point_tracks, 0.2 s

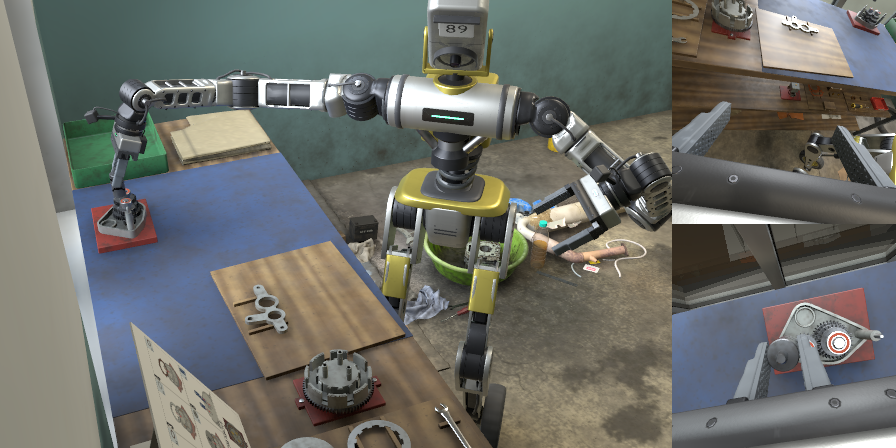R -515 -107 1774, -33 87 37, -36 -48 80, 29. L 416 8 1473, -81 49 32, -11 -65 75, 110. Base. Camera 1864, -2 -85 -53
0: (127.1, 130.4, 1.729)
1: (116.7, 181.7, 1.754)
2: (114.0, 172.7, 1.793)
10: (605.6, 195.9, 1.435)
11: (538.4, 205.6, 1.521)
12: (559.6, 249.7, 1.424)
base: (0.000, 0.000, 0.000)

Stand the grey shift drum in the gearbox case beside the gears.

0: (115.0, 138.9, 1.752)
1: (103.9, 186.1, 1.791)
2: (103.3, 182.3, 1.808)
10: (605.6, 196.0, 1.435)
11: (538.4, 205.7, 1.521)
12: (559.6, 249.8, 1.424)
